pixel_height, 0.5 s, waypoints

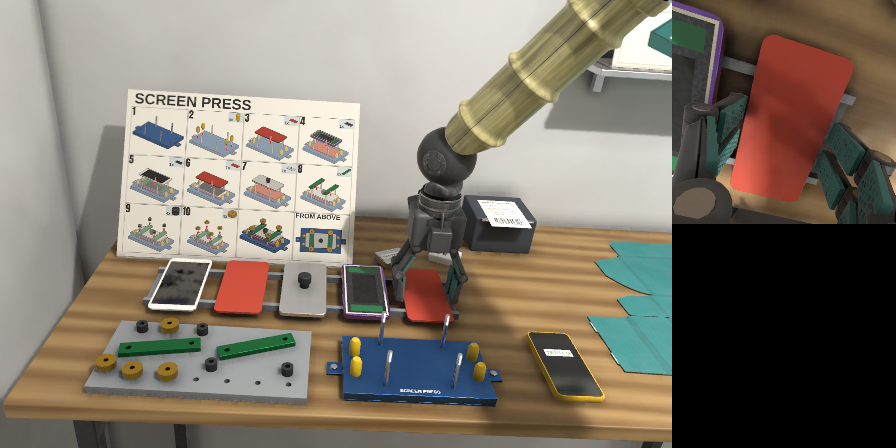R 182 506 777, 0 100 -1, 100 0 1, 77. Base. Camera 533, 3 46 89, 100 -7 0

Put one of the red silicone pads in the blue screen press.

R425281039500499500488 B500500500
